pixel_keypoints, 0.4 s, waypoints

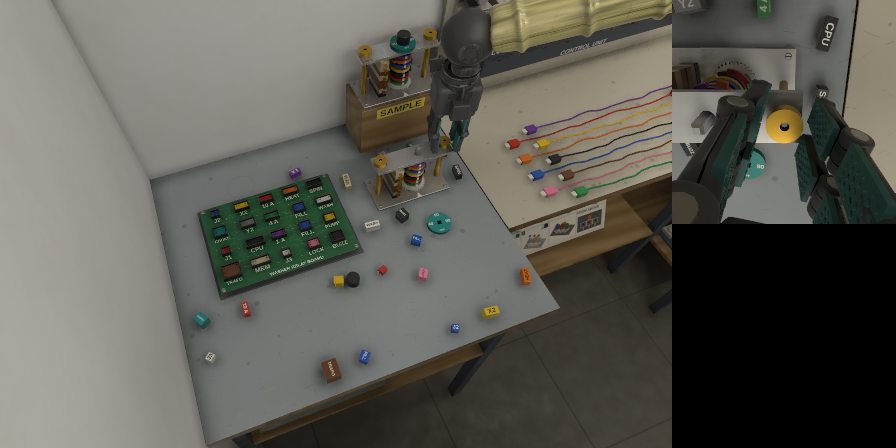R 216 -172 978, 2 54 84, 100 -7 2, 31. Base. Camera 1679, -2 -54 -84

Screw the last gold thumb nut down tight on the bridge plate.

R618300500599373497615366502 B500500500
